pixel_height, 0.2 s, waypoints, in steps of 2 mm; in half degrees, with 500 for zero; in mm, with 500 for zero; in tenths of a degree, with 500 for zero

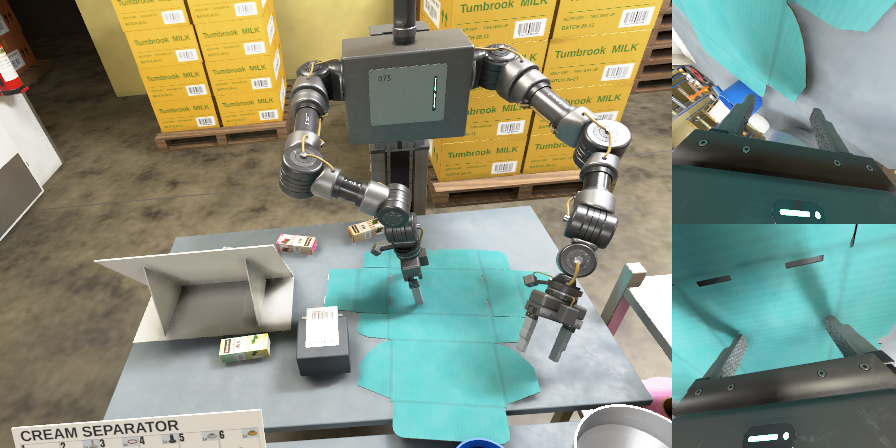R 141 889 804, 21 98 -1, 6 0 100, 110. L 361 830 537, -42 73 -54, 88 48 -2, 77. Base. Camera 1685, -6 63 77, 100 9 0

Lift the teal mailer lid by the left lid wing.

R416286391500499500501 L536352425501500480505
